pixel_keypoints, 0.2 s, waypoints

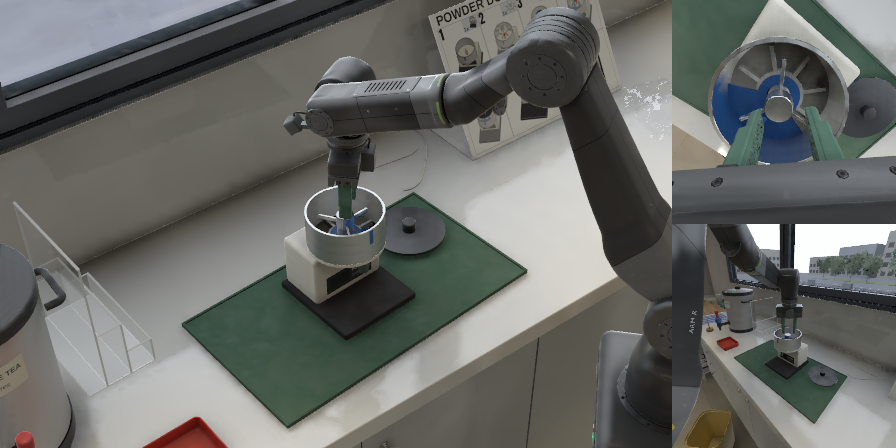R 19 -37 1841, 1 76 65, 14 -65 75, 39. Camera 1367, -4 -76 -64

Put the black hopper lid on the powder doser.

R526357503517463502523424506
